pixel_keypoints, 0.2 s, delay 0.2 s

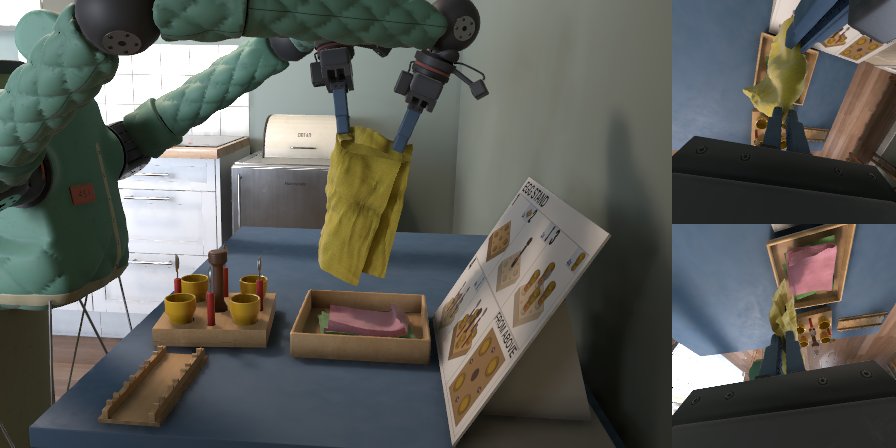R 108 -136 1085, -37 88 31, -9 29 -95, 7. L 12 -164 1092, 10 99 -2, -8 -1 -100, 8. Base. Camera 419, 2 -98 -22

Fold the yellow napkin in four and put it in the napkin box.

R581275552559372546559375552 L498256543505356552505358546 B500500500
